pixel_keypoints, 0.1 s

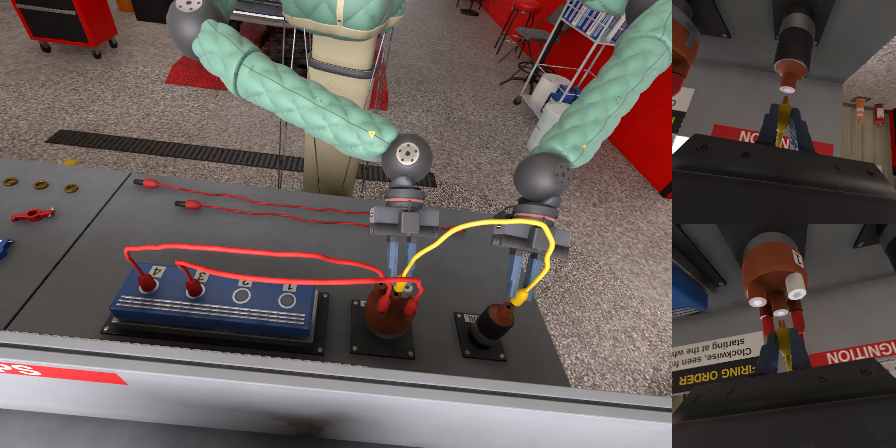R 111 94 572, -6 100 -3, 99 6 8, 16. L 322 119 580, -21 98 -3, 98 21 -7, 16. Base. Camera 642, 10 -69 -72

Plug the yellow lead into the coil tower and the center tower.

R566476503557579504568580501 L693501503686602504674598502 B500500500
